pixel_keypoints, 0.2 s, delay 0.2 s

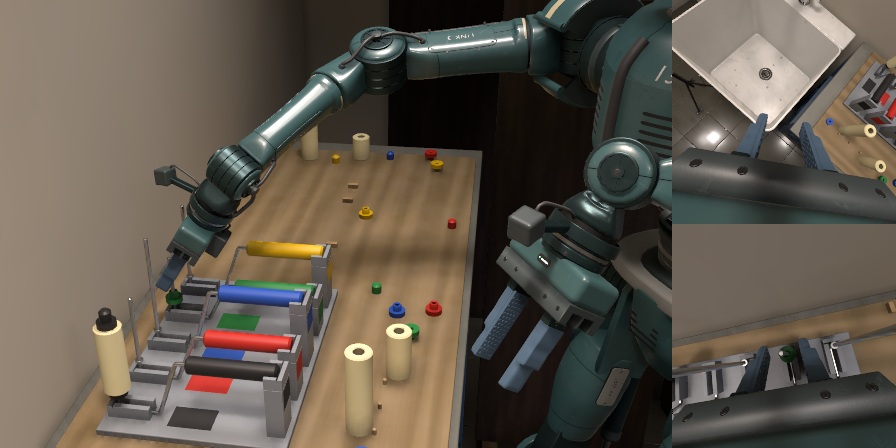R -250 75 1363, -52 70 49, 17 -47 86, 40. L 156 130 855, -49 84 24, -34 -44 83, 44. Base. Camera 807, -2 -88 -48

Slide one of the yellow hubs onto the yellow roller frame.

R376408480333513478344484479 L731547500 B500500500
